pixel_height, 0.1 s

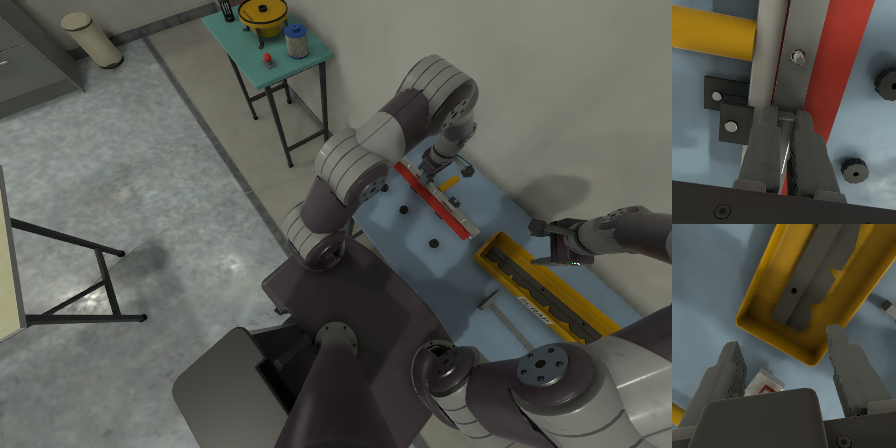R 535 571 164, 16 98 14, -18 17 -97, 65. L 307 655 432, 0 100 0, -83 0 -56, 12. Base. Camera 734, 0 93 38, 100 0 0

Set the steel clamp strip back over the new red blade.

R538247163 L424179078500500500514 B500500500
